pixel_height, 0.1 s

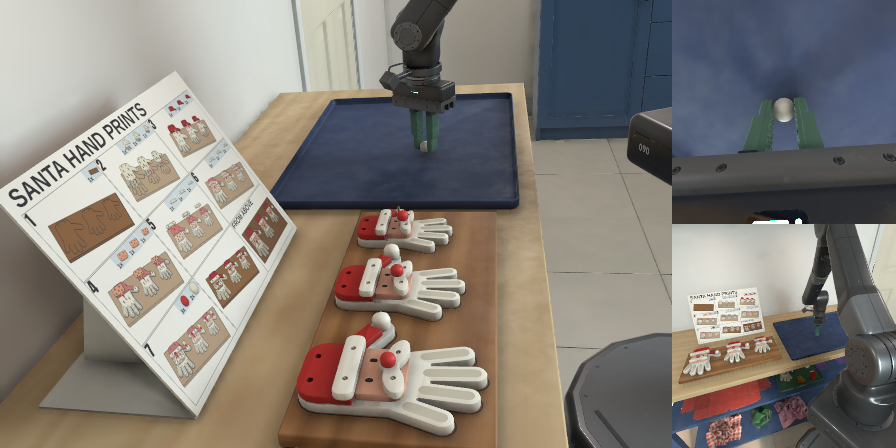R 122 470 1209, 0 100 0, -74 0 67, 20. Base. Camera 497, -5 46 89, 99 10 0

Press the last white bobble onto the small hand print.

R422143039500500500493 B500500500
